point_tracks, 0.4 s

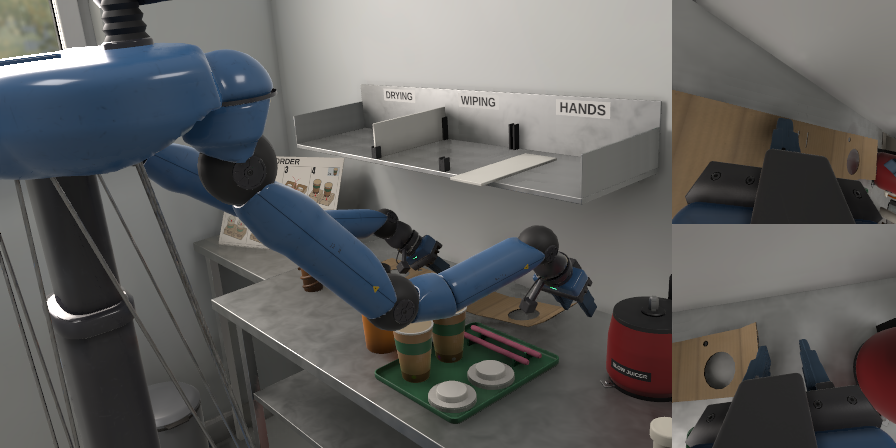R 502 168 1393, 56 57 60, 63 18 -76, 43. L 297 132 1746, 78 60 17, 46 -38 -80, 0. Base. Camera 724, -10 -94 -31
0: (556.6, 273.4, 1.321)
1: (564.1, 300.0, 1.417)
2: (591.5, 308.3, 1.369)
10: (414.2, 246.5, 1.725)
11: (451.7, 272.8, 1.738)
12: (447.1, 275.2, 1.754)
base: (0.000, 0.000, 0.000)

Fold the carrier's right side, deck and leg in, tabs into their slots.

0: (555.9, 273.7, 1.324)
1: (563.5, 300.4, 1.420)
2: (590.8, 308.7, 1.372)
10: (414.1, 247.6, 1.726)
11: (451.6, 274.0, 1.739)
12: (446.7, 276.5, 1.755)
base: (0.000, 0.000, -0.001)
